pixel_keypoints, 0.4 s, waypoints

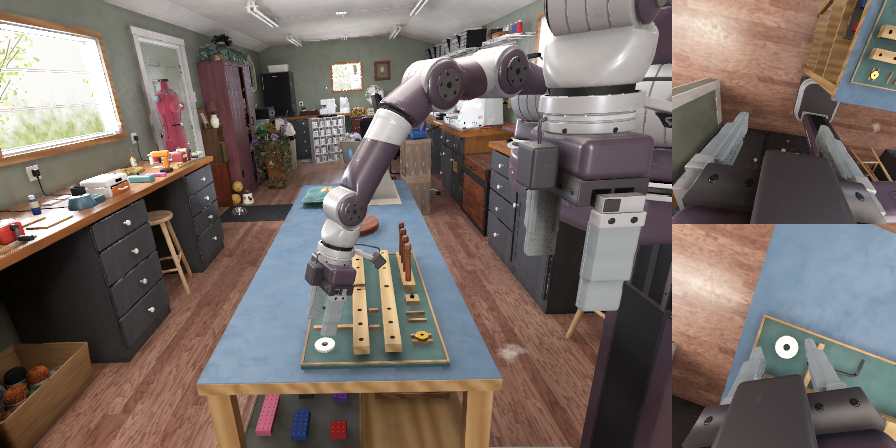R -27 184 722, -20 96 21, -46 -27 85, 56. L 212 38 350, 8 94 34, 6 -35 94, 94. Base. Camera 484, -7 -94 -34

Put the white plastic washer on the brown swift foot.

R497586522494687521477656519 L745364500700525500763609499
